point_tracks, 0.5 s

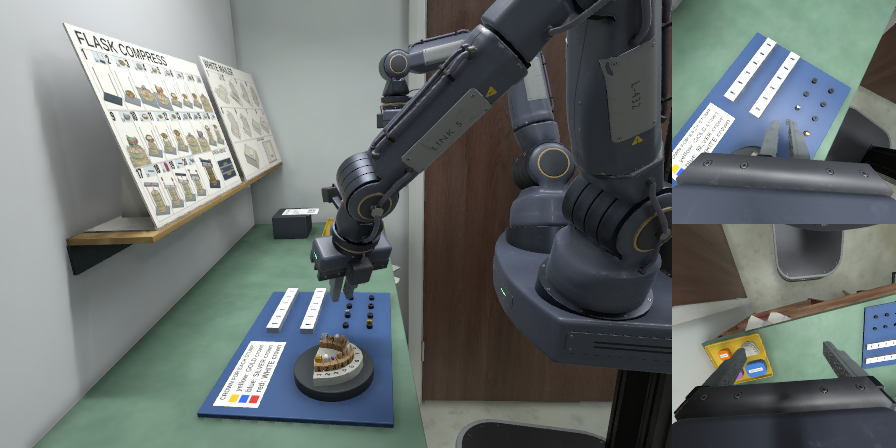R 155 -173 990, 5 96 27, -23 27 -93, 110. L 9 113 635, -13 72 68, 93 -14 33, 13. Camera 368, -5 -96 -27
0: (393.9, 108.9, 0.958)
1: (396.4, 154.2, 1.051)
2: (392.1, 159.8, 0.930)
10: (352.4, 241.6, 0.553)
11: (349.8, 288.7, 0.640)
12: (331.2, 292.7, 0.629)

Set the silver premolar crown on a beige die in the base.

10: (338.9, 250.9, 0.612)
11: (354.7, 292.9, 0.695)
12: (336.7, 292.6, 0.700)
